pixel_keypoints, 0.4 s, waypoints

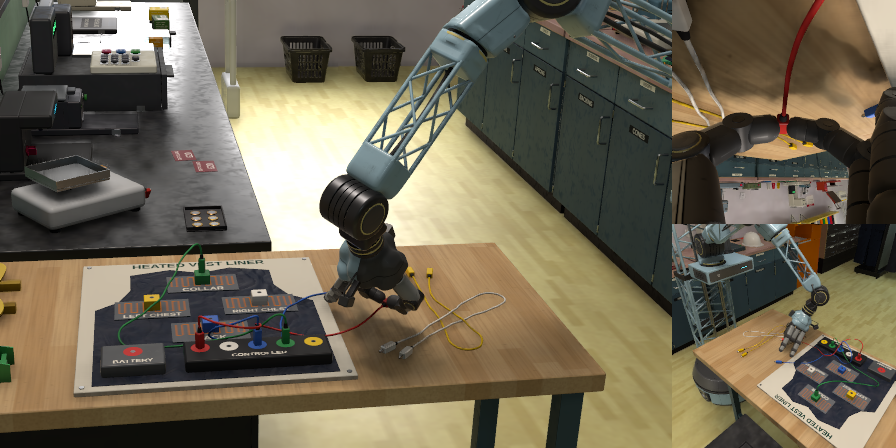R 90 137 1872, 22 59 78, -83 -31 47, 6, tips 0 -16 157, 30 103 173, 0 13 160, -30 103 173. Base. Camera 1701, 4 -93 -36

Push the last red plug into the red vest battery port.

R536555499555614500544609498t500505498i500504497m500492497r500499501 B500500500
